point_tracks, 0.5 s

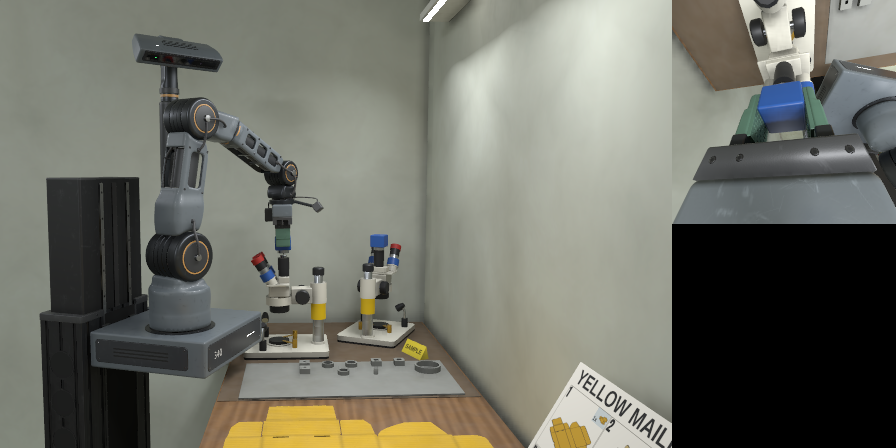R -147 48 1682, 2 100 9, 9 8 -99, 43. Base. Camera 1306, 1 -100 -9
0: (280.8, 197.1, 1.672)
1: (282.1, 239.1, 1.714)
2: (282.1, 241.6, 1.651)
base: (0.000, 0.000, 0.000)

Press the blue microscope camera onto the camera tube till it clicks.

0: (280.9, 198.6, 1.671)
1: (282.1, 240.8, 1.708)
2: (282.1, 243.0, 1.655)
